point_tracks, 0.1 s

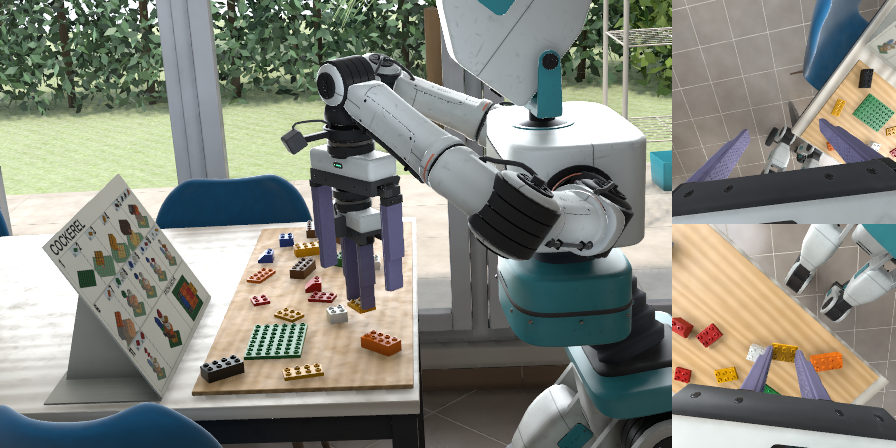R 43 128 1783, 8 95 30, 46 23 -86, 41. L 33 61 1397, 8 95 30, -62 -19 76, 128. Base. Camera 733, -7 -95 -30
0: (354.6, 231.1, 1.746)
1: (351.4, 291.1, 1.809)
2: (368.2, 301.4, 1.757)
10: (352.8, 183.4, 1.361)
11: (325.7, 256.1, 1.453)
12: (395.2, 280.2, 1.341)
base: (0.000, 0.000, 0.000)

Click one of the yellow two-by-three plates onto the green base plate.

0: (321.3, 234.5, 1.737)
1: (322.6, 294.9, 1.797)
2: (330.8, 304.9, 1.750)
10: (352.6, 183.6, 1.361)
11: (325.6, 256.4, 1.453)
12: (395.0, 280.5, 1.341)
